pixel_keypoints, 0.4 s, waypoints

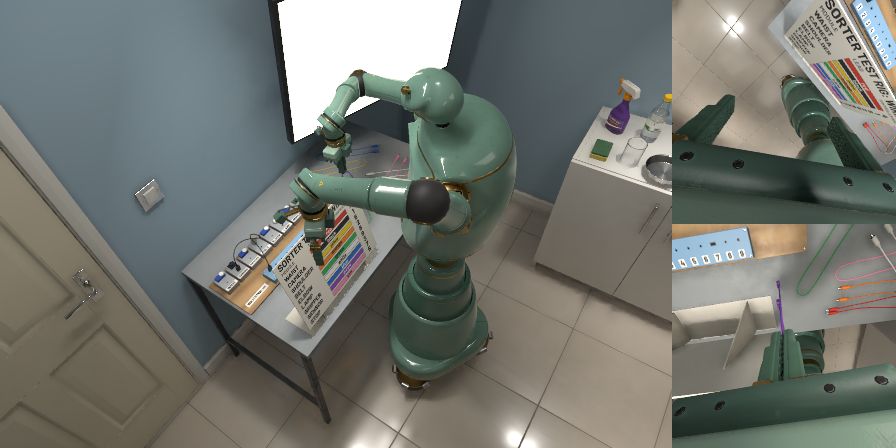R 23 -192 1672, 18 66 73, 51 -70 51, 2. L -40 49 1252, 10 63 77, 3 -77 64, 110. Base. Camera 1487, -10 -63 -77

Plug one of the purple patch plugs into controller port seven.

R499377500505418502506415498 L478482500485498500483557500 B500500500
